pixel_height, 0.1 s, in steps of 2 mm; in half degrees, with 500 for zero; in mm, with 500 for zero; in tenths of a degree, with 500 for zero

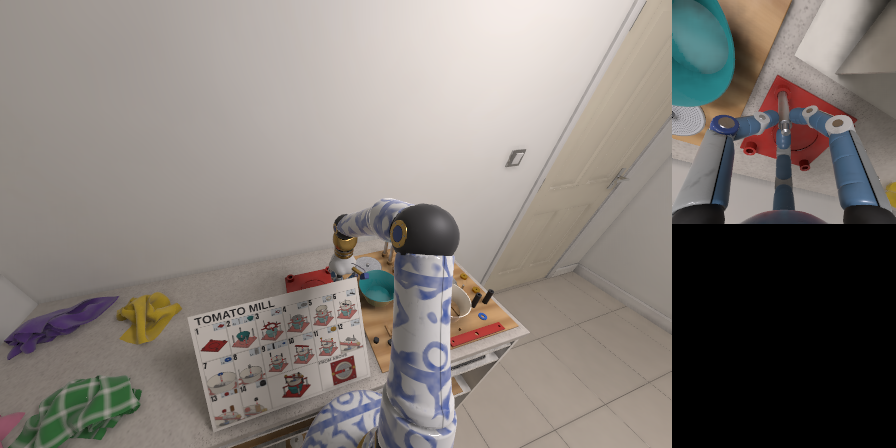R 16 627 524, -5 100 -1, -96 -6 -27, 15, tips 0 -15 144, 15 7 145, -14 7 145. Base. Camera 1620, 0 57 82, 100 0 0

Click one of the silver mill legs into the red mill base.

R340279510500500500505t500498500i502502499m497502500 B500500500
